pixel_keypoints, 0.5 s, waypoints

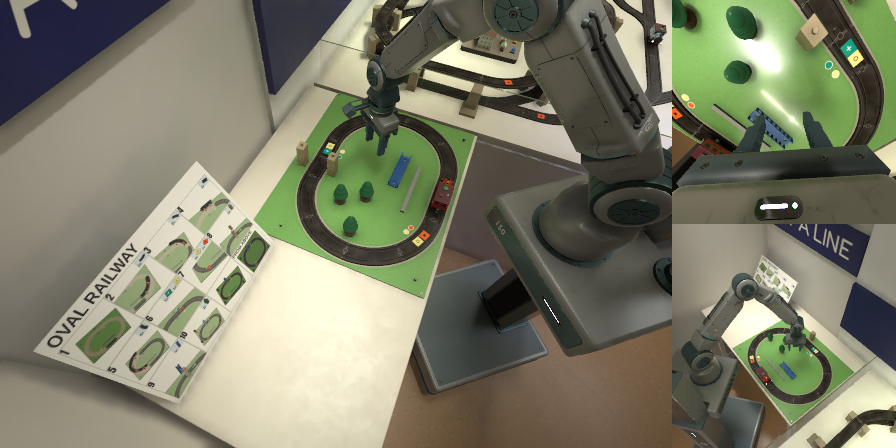R 109 -223 932, -1 51 86, -46 -77 45, 52. Base. Camera 1617, 2 -51 -86

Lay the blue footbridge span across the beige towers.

R571350553574403556551391538 B500500500
